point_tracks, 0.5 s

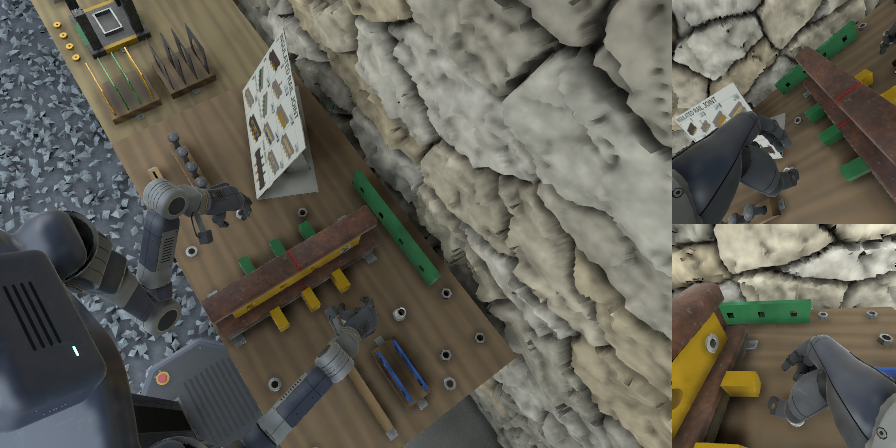R 46 213 1240, -26 -25 93, 94 -27 19, 27, tips 15 18 124, 15 76 125, 6 44 74, -10 40 66, -21 39 60. L -255 -13 1149, -6 40 91, -83 49 -27, 32, tips 15 -23 124, 23 -70 125, 7 -71 125, -10 -40 66, -21 -39 59. Base. Camera 1286, 7 -40 -91
0: (366.6, 322.0, 1.128)
1: (344.0, 304.7, 1.235)
2: (360.2, 299.4, 1.244)
3: (0.015, 0.018, 0.124)
4: (0.015, 0.076, 0.125)
5: (0.006, 0.044, 0.074)
6: (-0.010, 0.040, 0.066)
7: (-0.021, 0.039, 0.060)
10: (225.3, 196.1, 1.039)
11: (223.6, 223.0, 1.142)
12: (242.1, 212.8, 1.156)
13: (0.015, -0.023, 0.124)
14: (0.023, -0.070, 0.125)
15: (0.007, -0.071, 0.125)
16: (-0.010, -0.040, 0.066)
17: (-0.021, -0.039, 0.059)
base: (0.000, 0.000, 0.000)

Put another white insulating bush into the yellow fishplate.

0: (362.9, 343.7, 1.121)
1: (342.7, 322.5, 1.230)
2: (359.3, 318.7, 1.237)
10: (225.2, 196.2, 1.039)
11: (223.5, 223.2, 1.141)
12: (242.1, 212.9, 1.155)
13: (0.014, -0.022, 0.124)
